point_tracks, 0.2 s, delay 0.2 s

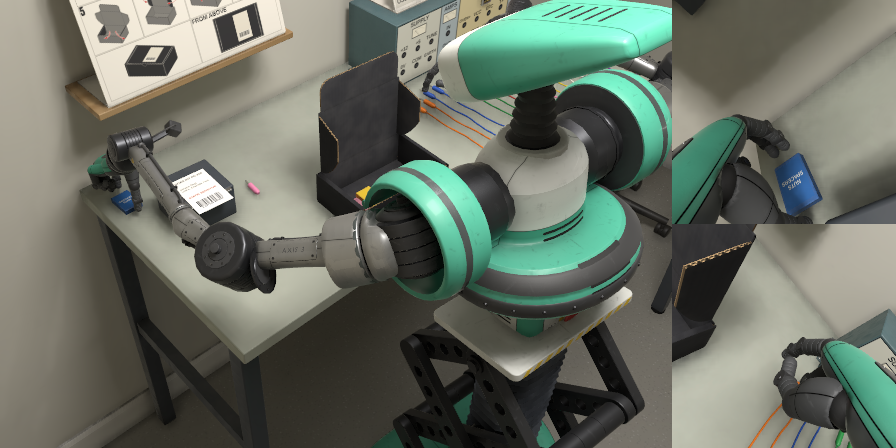R 256 -284 1589, 1 73 68, -88 -32 35, 0, tips 33 78 94, 29 109 121, 5 40 64, -10 37 59, -22 37 54. L -430 -60 1505, -2 73 68, 69 50 -52, 72, tips 15 -3 125, 24 -90 126, 7 -90 126, -10 -40 66, -21 -39 60. Base. Camera 1862, 0 -73 -68
0: (459.6, 41.6, 1.507)
1: (458.0, 92.7, 1.586)
2: (449.3, 90.4, 1.593)
3: (0.033, 0.078, 0.094)
4: (0.029, 0.109, 0.121)
5: (0.005, 0.040, 0.064)
6: (-0.010, 0.037, 0.059)
7: (-0.022, 0.037, 0.054)
10: (113.3, 146.6, 1.423)
11: (136.9, 204.6, 1.481)
12: (112.4, 183.0, 1.529)
13: (0.015, -0.003, 0.125)
14: (0.024, -0.090, 0.126)
15: (0.007, -0.090, 0.126)
16: (-0.010, -0.040, 0.066)
17: (-0.021, -0.039, 0.060)
base: (0.000, 0.000, 0.000)

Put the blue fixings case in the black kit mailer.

0: (459.6, 41.7, 1.507)
1: (458.0, 92.8, 1.586)
2: (449.3, 90.4, 1.593)
4: (0.029, 0.110, 0.121)
5: (0.005, 0.041, 0.064)
7: (-0.022, 0.037, 0.055)
10: (115.4, 153.1, 1.431)
11: (138.5, 209.8, 1.491)
12: (114.6, 188.5, 1.537)
13: (0.015, -0.004, 0.125)
14: (0.024, -0.089, 0.126)
15: (0.006, -0.089, 0.126)
17: (-0.020, -0.039, 0.059)
